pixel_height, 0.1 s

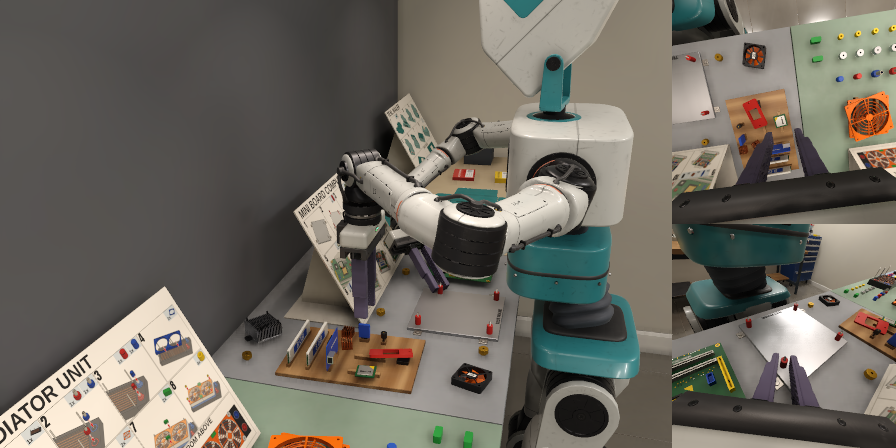R 225 694 1385, 37 57 -73, -89 0 -45, 20. L 34 554 1034, 0 100 0, -31 0 -95, 40. Base. Camera 722, -1 36 93, 100 3 0

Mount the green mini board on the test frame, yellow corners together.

R438282033500500500507 L364304168
